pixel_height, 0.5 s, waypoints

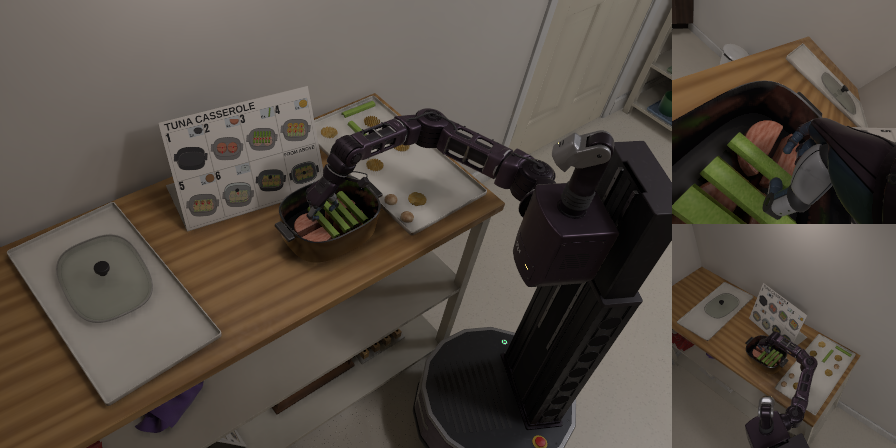R 51 1329 1225, 10 99 7, -81 12 -57, 22, tips 14 14 91, 16 60 92, 5 37 54, -8 35 48, -18 35 43. Base. Camera 1398, 5 74 67, 100 -6 0

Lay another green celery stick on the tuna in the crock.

R329178133498524503499t499502499i499503499m500500508r500498506l500498505 B500500500
